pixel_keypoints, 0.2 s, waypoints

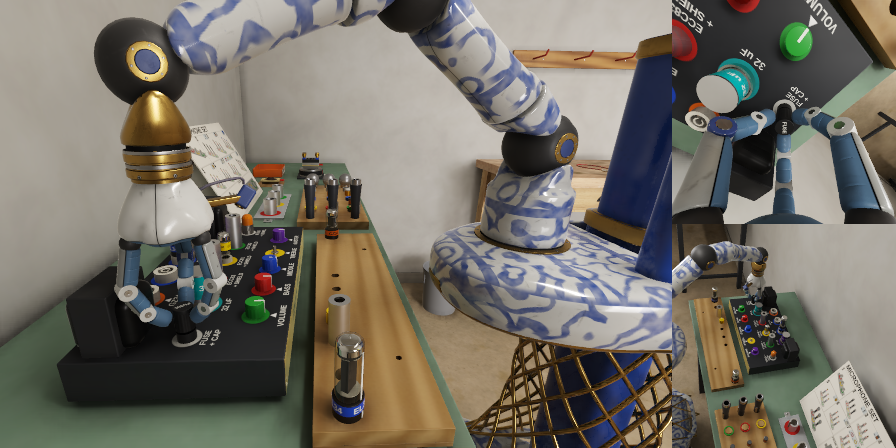R -176 95 388, -1 95 32, 22 32 -92, 23, tips 0 -20 146, 17 9 147, -17 10 146. Base. Camera 318, 1 -95 -32

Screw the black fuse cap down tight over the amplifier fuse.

R329453488347596479342619500t500504500i495498500m504498500 B500500500
